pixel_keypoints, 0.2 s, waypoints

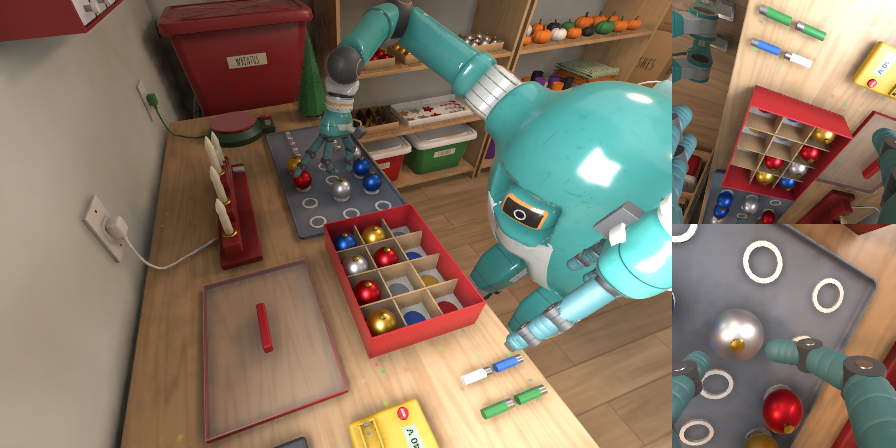R -11 -129 765, -12 84 53, -68 31 -66, 97, tips 0 -64 146, 12 -4 137, -12 104 128. L 248 87 350, -13 56 82, -80 43 -42, 126, tips 0 75 145, 12 -74 147, -12 -74 147. Base. Camera 534, -4 -72 -69

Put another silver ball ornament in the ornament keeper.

R500351511511416513476433508t500500500i500500500m500499500 L822534500682669500748566500 B500500500
